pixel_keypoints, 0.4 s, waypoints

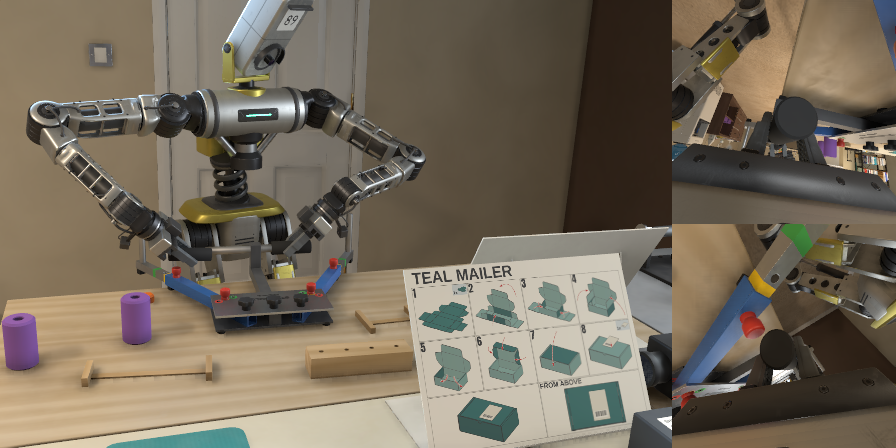R -352 79 1760, 57 54 62, -26 -60 76, 28. L -124 64 1846, -72 70 -1, 29 28 -92, 33. Base. Camera 670, 4 -96 -28

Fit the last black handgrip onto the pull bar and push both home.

R308509496345556498344540494 L484487500453541503449532497 B500500500
